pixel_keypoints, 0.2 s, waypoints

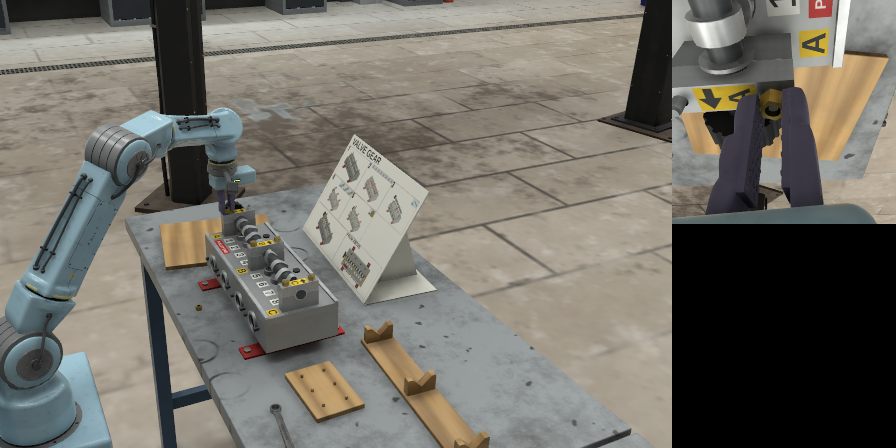R -265 -41 1771, -2 90 43, -83 23 -51, 12. Base. Camera 922, 1 -90 -43

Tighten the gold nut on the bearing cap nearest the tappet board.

R386401502392473496384471508 B500499500
